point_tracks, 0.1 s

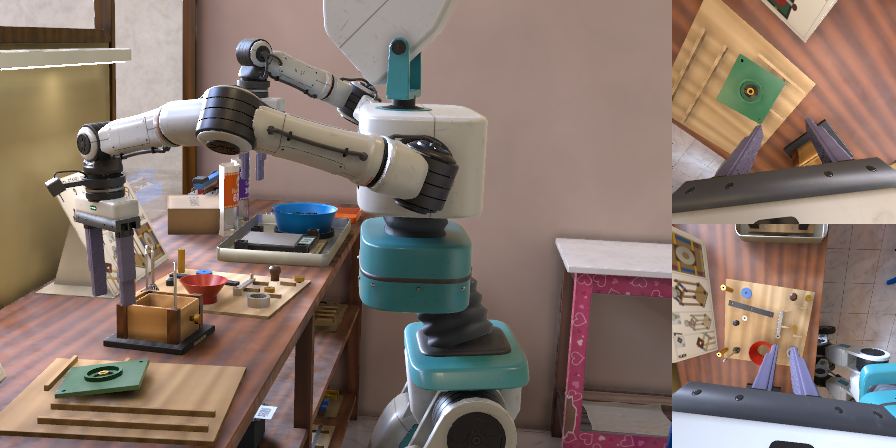R -182 -109 2102, -3 98 19, 97 8 -25, 22. L -377 117 1638, 3 98 22, -69 -14 71, 79. Base. Camera 573, 3 -98 -19
0: (252.3, 117.7, 2.079)
1: (242.3, 172.4, 2.107)
2: (260.6, 173.6, 2.096)
10: (106.8, 223.0, 1.612)
11: (97.3, 286.8, 1.673)
12: (128.3, 297.7, 1.603)
base: (0.000, 0.000, 0.000)

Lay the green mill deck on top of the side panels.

0: (252.3, 117.7, 2.079)
1: (242.3, 172.4, 2.107)
2: (260.6, 173.7, 2.097)
10: (103.4, 227.8, 1.588)
11: (99.0, 291.9, 1.653)
12: (121.9, 304.4, 1.573)
